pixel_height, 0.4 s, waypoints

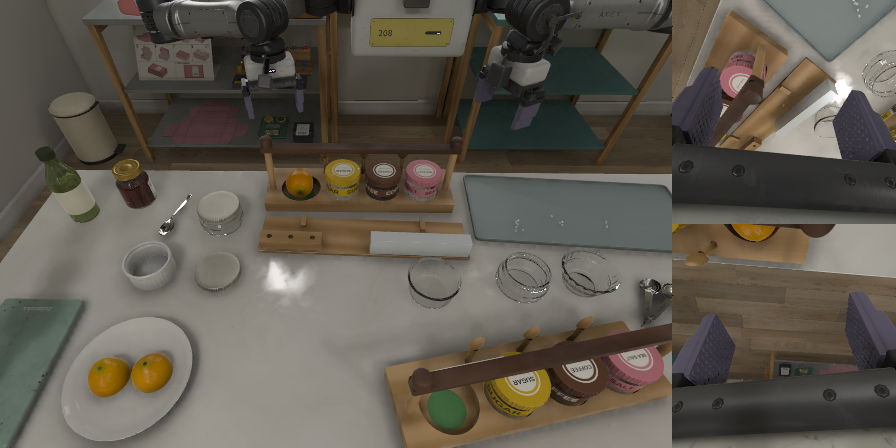R -133 449 753, 2 100 -9, -97 0 -24, 94. L 319 407 676, 0 100 0, 43 0 -90, 94. Base. Camera 646, 0 74 68, 100 1 0

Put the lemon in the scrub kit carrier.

done
